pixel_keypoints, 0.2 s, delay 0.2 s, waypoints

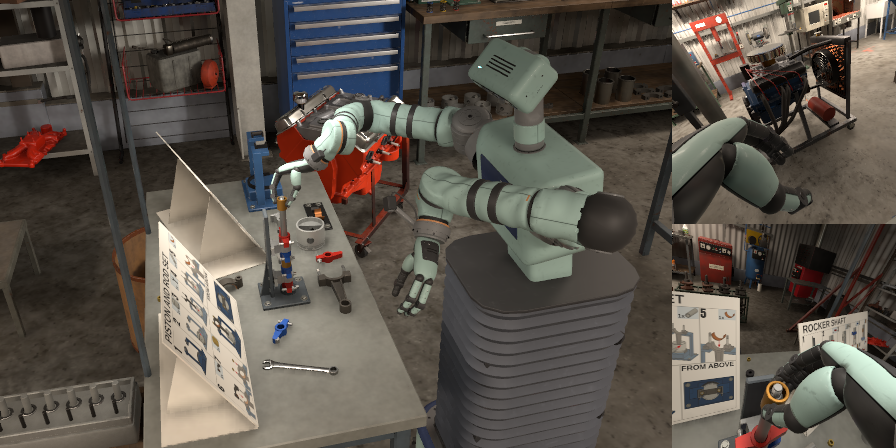R -127 -55 1602, -25 96 10, -87 -26 41, 17, tips 12 23 104, 20 52 105, 5 52 105. L 113 132 1179, -45 80 39, -21 -52 83, 38, tips 13 -14 105, 20 -65 105, 5 -64 106. Base. Camera 1074, -2 -85 -53

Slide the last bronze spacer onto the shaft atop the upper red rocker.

R458419518451494519443490515t501514496i499493498m500492497 L598529501558596502568628498i500501500 B500501500
